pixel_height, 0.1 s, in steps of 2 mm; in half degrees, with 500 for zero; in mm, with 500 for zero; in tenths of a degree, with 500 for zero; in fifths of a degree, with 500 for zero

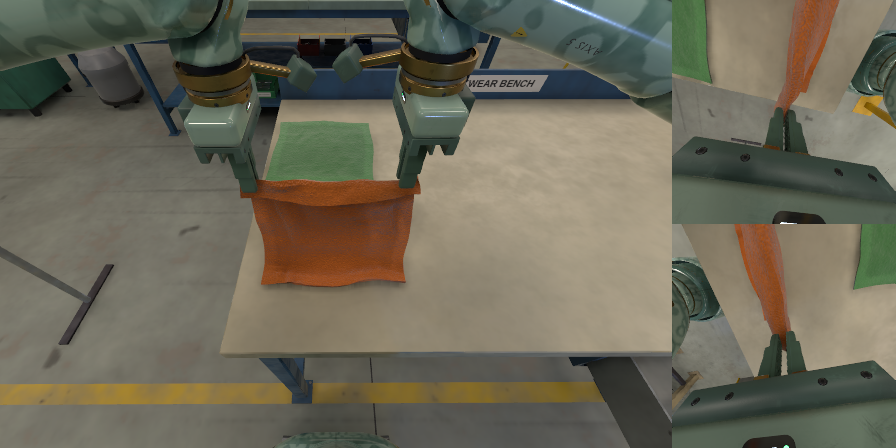R 96 245 279, 0 100 0, -2 0 100, 9. L -120 255 279, -1 100 -1, 2 0 -100, 4. Base. Head 0 52. Camera 1264, 0 78 62, 100 0 0

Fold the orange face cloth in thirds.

R401172502500500500498 L253178497500500500496
